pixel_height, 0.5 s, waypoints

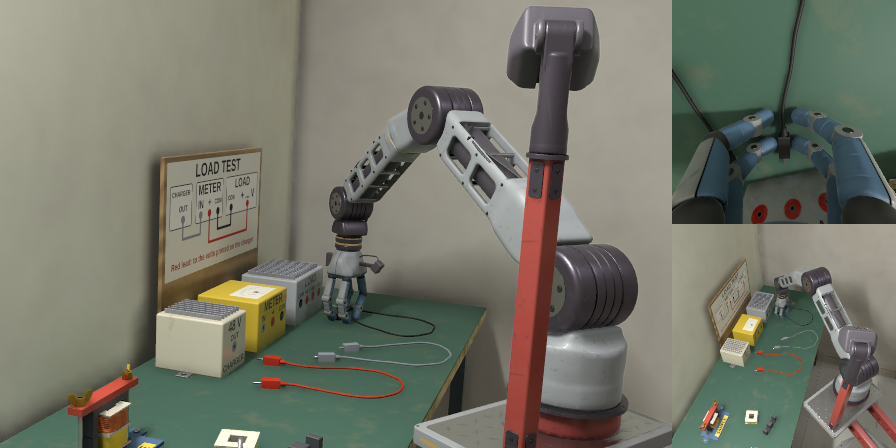R 44 478 1742, -1 100 0, -54 -1 -84, 19, tips 18 -18 146, 18 16 146, -18 17 146, -18 -17 146. Base. Camera 492, 1 16 99, 100 -6 0

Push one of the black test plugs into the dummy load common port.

R343314014500500500492t500504500i500496500m500496500r500504500 B500500500
